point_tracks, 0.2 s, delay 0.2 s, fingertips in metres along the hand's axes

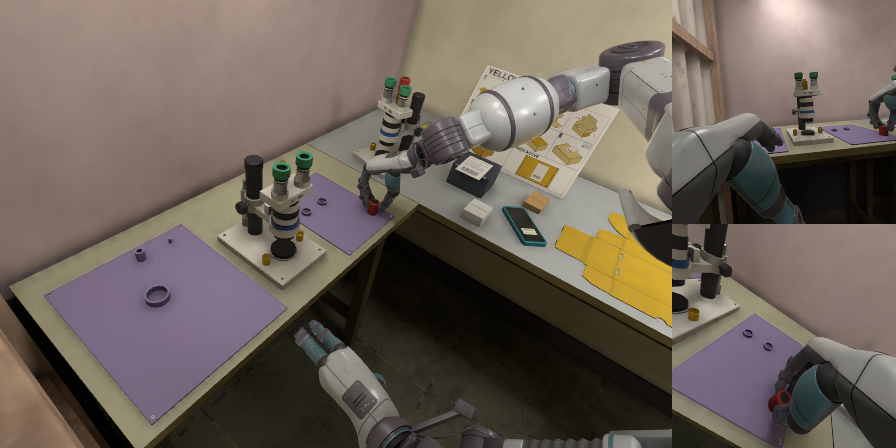R 104 -61 1002, -13 74 65, -78 -49 40, 21, tips 22 36 153, 34 77 155, 9 77 154. L 9 235 660, -15 10 98, 71 70 4, 119, tips 21 14 152, 30 -130 154, 6 -130 154. Base. Camera 636, 13 -75 -65
0: (384.1, 161.1, 0.923)
1: (380.7, 203.5, 0.994)
2: (368.0, 196.2, 1.010)
3 thumb: (0.022, 0.036, 0.153)
4 index: (0.034, 0.077, 0.155)
5 middle: (0.009, 0.077, 0.154)
10: (353.6, 379.6, 0.542)
11: (368.5, 385.7, 0.662)
12: (311.5, 330.8, 0.657)
13 thumb: (0.021, 0.014, 0.152)
14 index: (0.030, -0.130, 0.154)
15 middle: (0.006, -0.130, 0.154)
base: (0.000, 0.000, 0.000)

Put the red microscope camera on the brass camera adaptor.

0: (384.2, 161.1, 0.923)
1: (378.1, 201.9, 0.997)
2: (370.6, 197.6, 1.007)
3 thumb: (0.022, 0.045, 0.151)
4 index: (0.034, 0.071, 0.154)
5 middle: (0.009, 0.075, 0.153)
13 thumb: (0.021, 0.013, 0.152)
